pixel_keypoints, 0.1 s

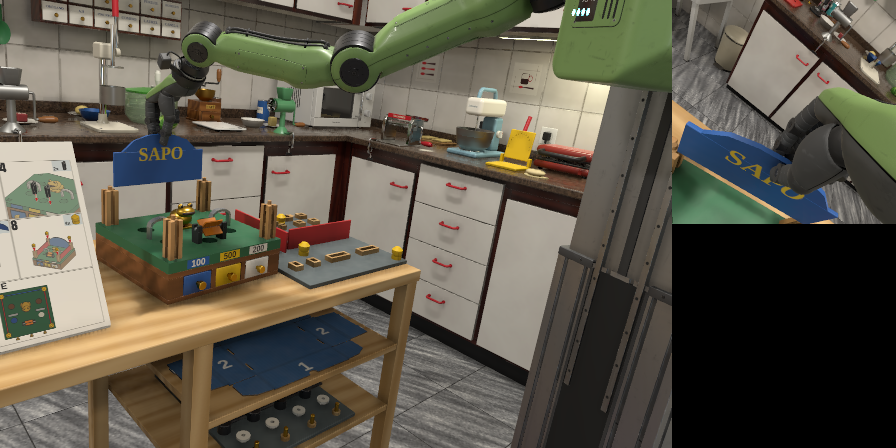R -359 -176 1085, -13 95 30, -76 -29 58, 0, tips 16 39 124, 24 54 125, 8 54 125, -10 36 63. Base. Camera 1225, 12 -95 -28

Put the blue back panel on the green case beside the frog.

R328284502328375503324373500t502522490i498489495m498489494r500500500 B500500500
